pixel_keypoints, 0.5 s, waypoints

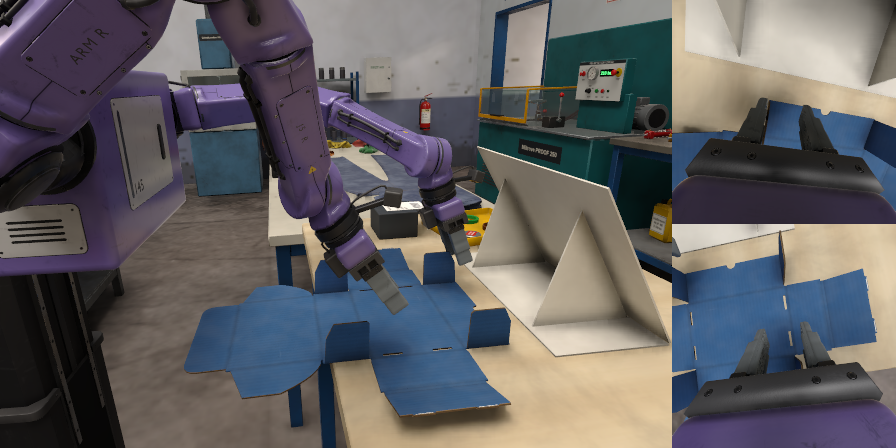R 85 108 652, 58 76 30, 12 28 -95, 46. L 248 59 868, 37 88 29, 13 26 -96, 46. Base. Camera 413, -4 -95 -31

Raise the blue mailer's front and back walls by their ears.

R454603513510650510518686512 L603477546627559550615542546 B500500500
